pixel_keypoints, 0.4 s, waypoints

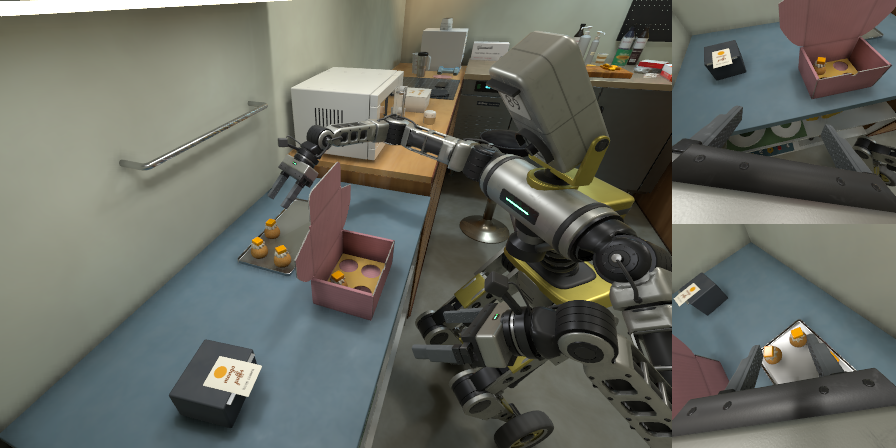R -160 -70 912, -56 83 0, -63 -43 65, 62. L 173 186 553, -67 24 70, 65 -25 71, 110. Base. Camera 651, -2 -81 -58

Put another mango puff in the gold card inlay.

R451471552434530561422510560 L673660500 B500500500
